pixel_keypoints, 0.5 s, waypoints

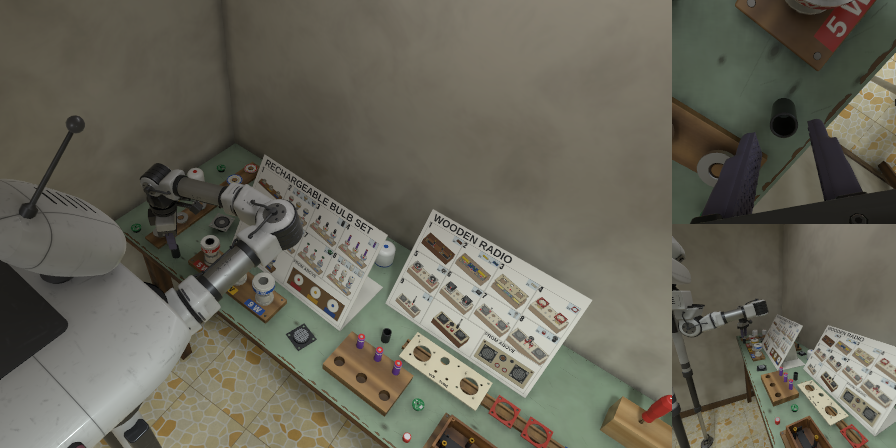R -454 41 1435, -7 67 74, 21 73 -65, 37. Base. Camera 1199, 7 -67 -74

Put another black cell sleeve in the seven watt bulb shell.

R330487516
